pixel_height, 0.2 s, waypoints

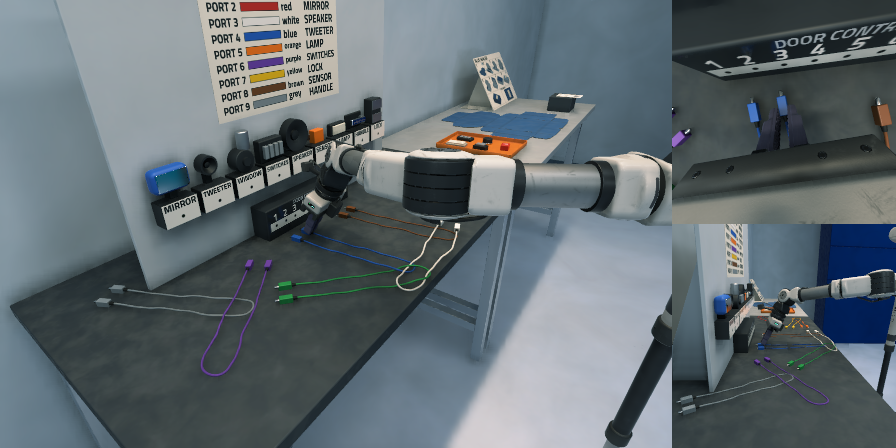R -83 473 880, -39 89 24, 53 0 85, 12. Base. Camera 497, -2 47 88, 100 4 0

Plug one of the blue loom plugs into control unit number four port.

R309217049501500500488
